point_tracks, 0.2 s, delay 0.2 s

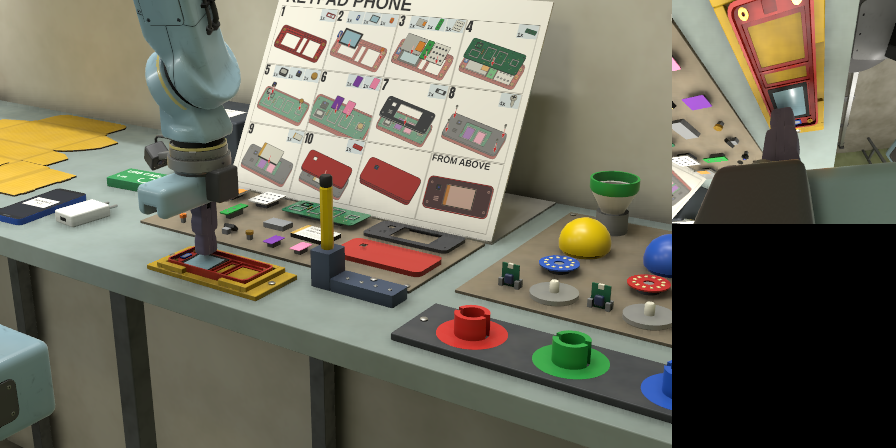R -149 21 1123, 2 94 34, -59 28 -75, 0. Base. Camera 421, -2 -94 -34
0: (197.1, 139.5, 1.082)
1: (210.2, 239.1, 1.130)
2: (198.0, 244.4, 1.115)
base: (0.000, 0.000, 0.000)

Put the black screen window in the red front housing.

0: (197.1, 145.4, 1.084)
1: (210.3, 244.6, 1.132)
2: (197.7, 250.1, 1.117)
